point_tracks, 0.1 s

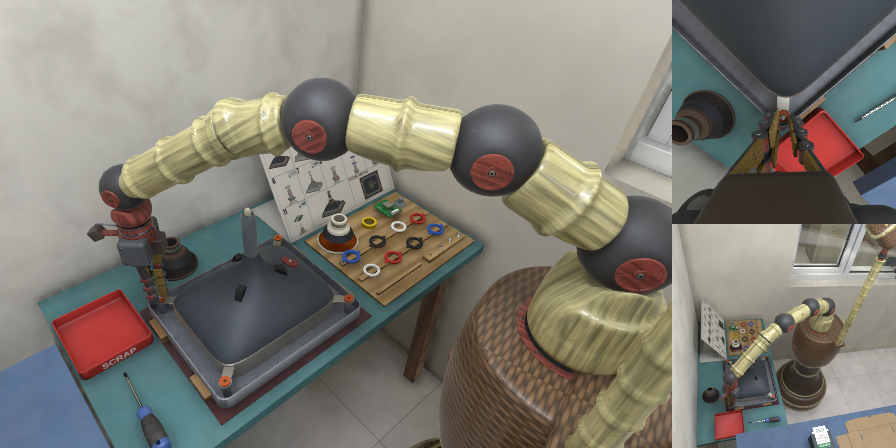R -392 148 999, -5 77 63, 2 64 -77, 15. Base. Camera 834, 5 -77 -63
0: (142.3, 250.6, 0.922)
1: (156.2, 285.3, 1.012)
2: (151.7, 297.4, 0.985)
base: (0.000, 0.000, 0.000)

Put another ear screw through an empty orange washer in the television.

0: (142.3, 248.8, 0.920)
1: (156.2, 283.7, 1.010)
2: (151.7, 295.8, 0.983)
